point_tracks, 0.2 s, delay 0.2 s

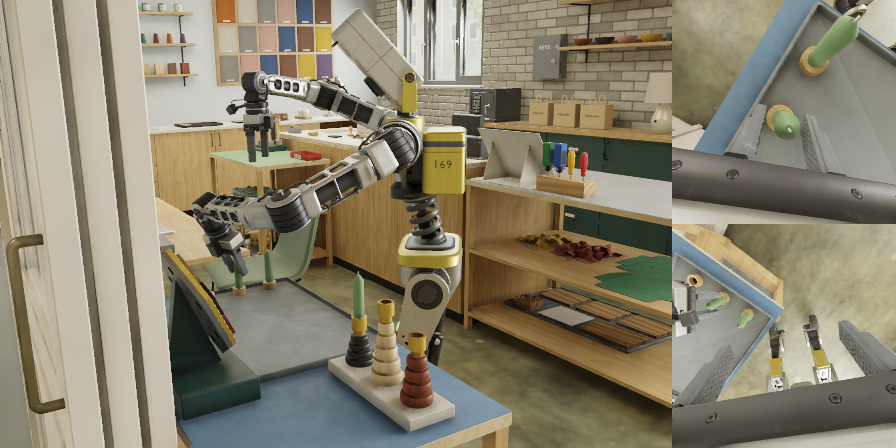R -224 -199 1897, 3 97 23, 19 -23 95, 110. L -267 123 1778, 30 80 52, 76 13 -64, 38. Base. Camera 1417, -3 -97 -23
0: (255.7, 112.5, 1.869)
1: (250.9, 157.3, 1.835)
2: (264.6, 151.5, 1.959)
10: (219.6, 233.2, 1.716)
11: (244.0, 270.1, 1.759)
12: (229.9, 266.3, 1.796)
base: (0.000, 0.000, 0.000)

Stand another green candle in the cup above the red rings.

10: (219.6, 233.2, 1.716)
11: (241.0, 269.3, 1.767)
12: (232.7, 267.1, 1.789)
